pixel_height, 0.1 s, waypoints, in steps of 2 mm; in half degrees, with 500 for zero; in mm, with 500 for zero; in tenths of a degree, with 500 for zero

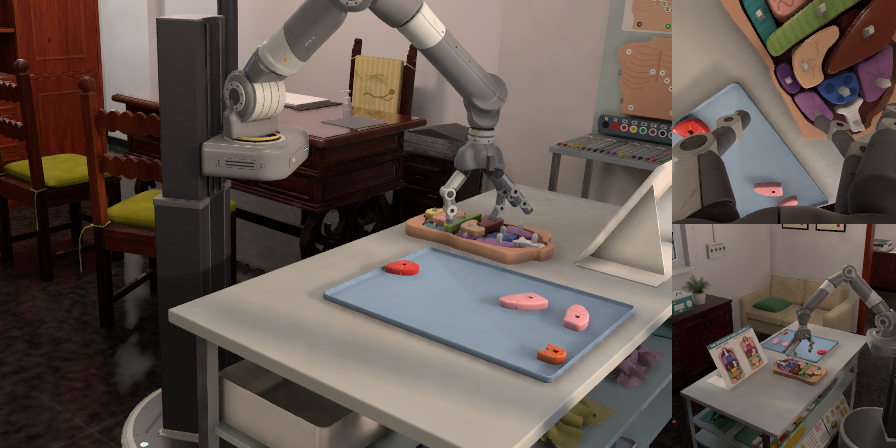R 347 527 1726, 0 100 0, 96 0 28, 88, tips 0 -59 176, 30 125 157, 0 53 178, -30 125 157. Base. Camera 1450, 1 31 95, 100 -4 0

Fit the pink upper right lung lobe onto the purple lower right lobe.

R482219462500533500484t500506500i500500500m500488500r500501500 B500500500
